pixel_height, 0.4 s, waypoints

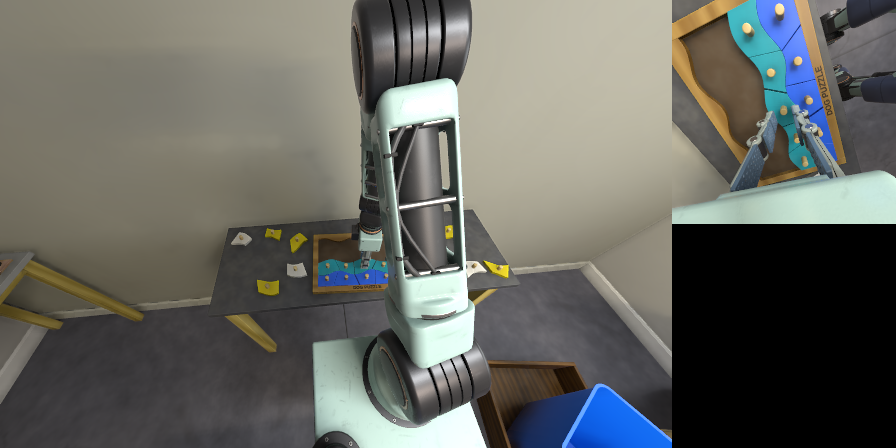R 95 675 388, 0 100 0, -6 0 -100, 28. Base. Camera 741, 0 78 62, 100 0 0

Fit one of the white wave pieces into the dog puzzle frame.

R347249099500499500500 B500500500
